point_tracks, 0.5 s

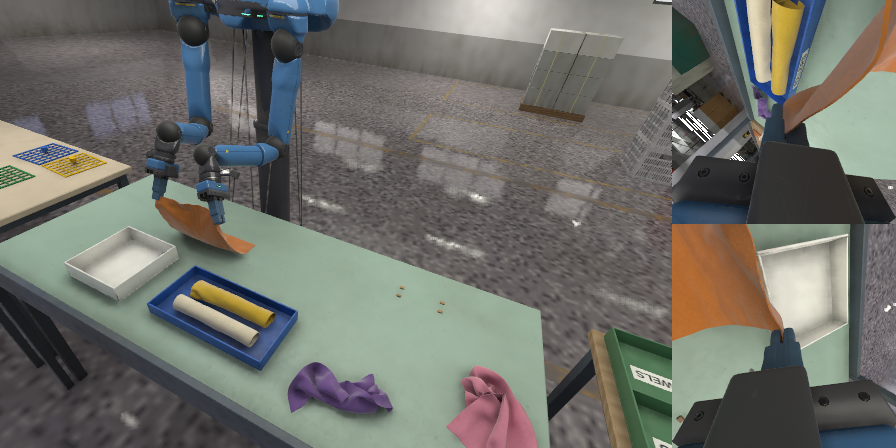R -616 -95 1125, -23 97 9, -34 0 -94, 2. L -376 -12 1046, 25 96 -14, 35 5 93, 6. Base. Camera 824, 8 -81 -58
0: (163.0, 161.1, 1.114)
1: (159.5, 195.6, 1.135)
2: (154.0, 195.1, 1.115)
10: (210.7, 184.1, 1.062)
11: (220.7, 219.5, 1.058)
12: (215.1, 219.0, 1.033)
base: (0.000, 0.000, 0.000)

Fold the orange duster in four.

0: (157.5, 167.9, 1.103)
1: (154.4, 202.6, 1.125)
2: (149.2, 202.3, 1.106)
10: (205.3, 191.4, 1.051)
11: (215.2, 227.2, 1.046)
12: (210.7, 227.1, 1.027)
